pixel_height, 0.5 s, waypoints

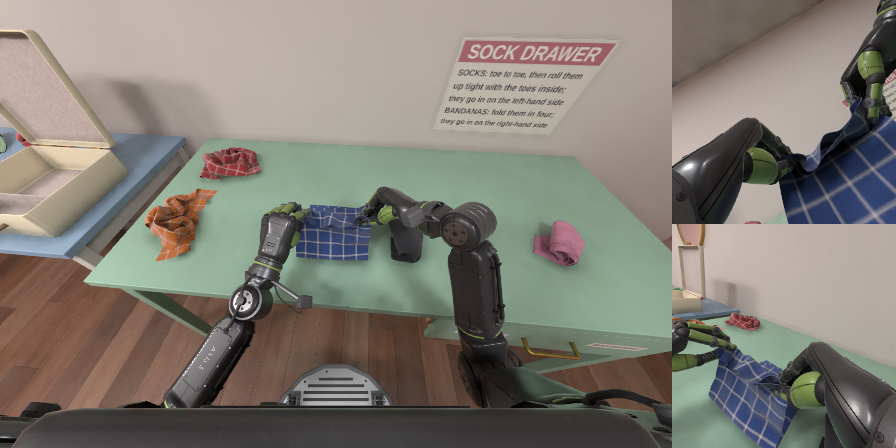R 67 399 349, -57 81 14, -20 -30 93, 0, tips 14 41 125, 21 52 126, 2 49 126, -13 47 122, -28 49 109. L -78 398 364, 32 32 89, -9 95 -30, 0, tips 16 -42 124, 23 -52 126, 2 -48 125, -13 -47 122, -28 -48 109. Base. Head 0 50. Camera 723, 0 77 64, 100 0 0

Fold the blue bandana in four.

R363215320491499505501t506536481i498478490m504489494l500500500 L304209323466490511501t504466482i495523489m502508495l500500500 B500500500 E500500
